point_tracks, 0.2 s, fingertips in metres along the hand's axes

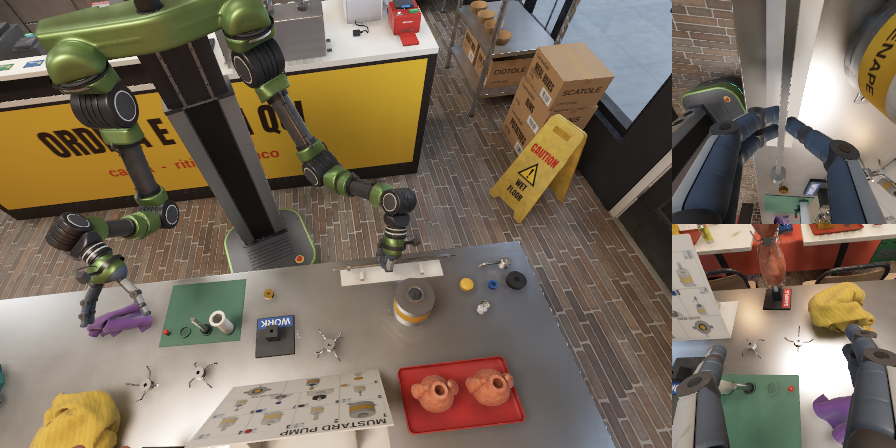R -552 229 832, 16 99 6, -99 16 -1, 126, tips 0 -75 146, 12 74 147, -12 74 147. L 151 124 1054, -12 58 81, 8 82 -57, 1, tips 0 8 144, 12 -10 146, -12 -10 146. Base. Camera 1830, -8 -56 -82
0: (105.7, 267.3, 0.825)
1: (144.1, 309.4, 0.832)
2: (86.2, 318.7, 0.831)
3 thumb: (0.000, -0.075, 0.146)
4 index: (0.012, 0.074, 0.147)
5 middle: (-0.012, 0.074, 0.147)
10: (392.4, 241.8, 0.957)
11: (383.0, 264.8, 1.048)
12: (381.9, 258.9, 1.060)
13 thumb: (0.000, 0.008, 0.144)
14 index: (0.012, -0.010, 0.146)
15 middle: (-0.012, -0.010, 0.146)
base: (0.000, 0.000, 0.000)

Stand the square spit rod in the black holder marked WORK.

10: (392.2, 241.6, 0.957)
11: (382.8, 264.4, 1.048)
12: (381.8, 258.8, 1.059)
13 thumb: (0.000, -0.018, 0.127)
14 index: (0.012, 0.014, 0.134)
15 middle: (-0.012, 0.015, 0.134)
